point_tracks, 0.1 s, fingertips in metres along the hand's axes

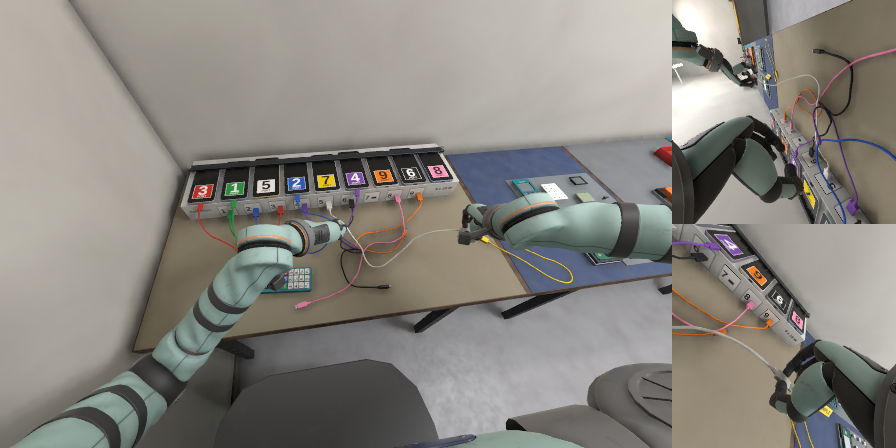R 301 22 556, 8 59 81, 11 -81 58, 0, tips 15 32 89, 15 53 91, 6 37 53. L -28 4 532, -13 -23 97, -99 10 -11, 12, tips 15 -22 90, 15 -56 91, 5 -37 63. Base. Head -9 46. Camera 1331, 2 -58 -82
0: (487.2, 197.8, 0.460)
1: (465.7, 236.2, 0.550)
2: (464.0, 229.0, 0.562)
3 thumb: (0.015, 0.032, 0.089)
4 index: (0.015, 0.053, 0.091)
5 middle: (0.006, 0.037, 0.053)
10: (327.6, 240.8, 0.416)
11: (315.3, 225.5, 0.530)
12: (329.5, 224.0, 0.534)
13 thumb: (0.015, -0.022, 0.090)
14 index: (0.015, -0.056, 0.091)
15 middle: (0.005, -0.037, 0.063)
base: (0.000, 0.000, 0.000)
head: (-0.149, 0.798)

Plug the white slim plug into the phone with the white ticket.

0: (487.1, 197.8, 0.459)
1: (465.6, 236.2, 0.550)
2: (463.9, 229.0, 0.562)
3 thumb: (0.015, 0.038, 0.086)
4 index: (0.016, 0.048, 0.088)
5 middle: (0.006, 0.037, 0.054)
10: (327.2, 240.8, 0.416)
11: (315.0, 225.5, 0.530)
12: (329.3, 224.1, 0.534)
13 thumb: (0.014, -0.023, 0.090)
14 index: (0.015, -0.057, 0.091)
15 middle: (0.005, -0.036, 0.063)
base: (0.000, -0.005, 0.023)
